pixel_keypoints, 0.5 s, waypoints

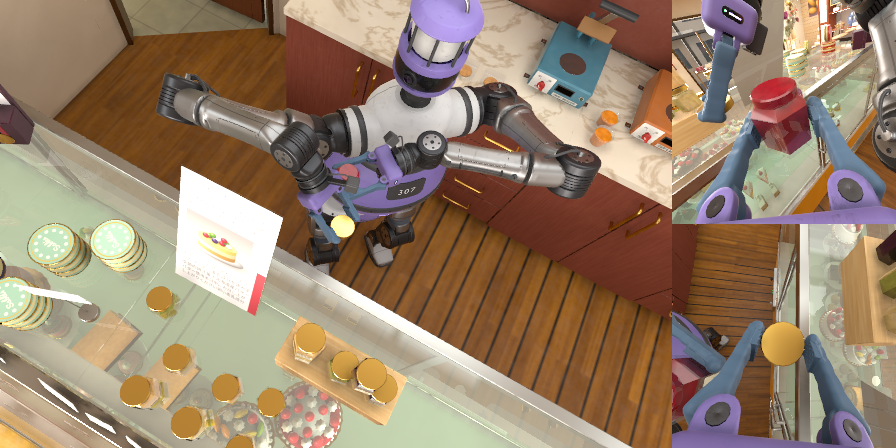R 13 3 971, 42 69 59, -63 69 -36, 49. L 20 -94 1034, -93 36 -13, -38 -87 32, 55. Camera 2248, 10 -38 -92

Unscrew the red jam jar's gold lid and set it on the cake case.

R469488524489558501462568515 L557409500502418498513454501
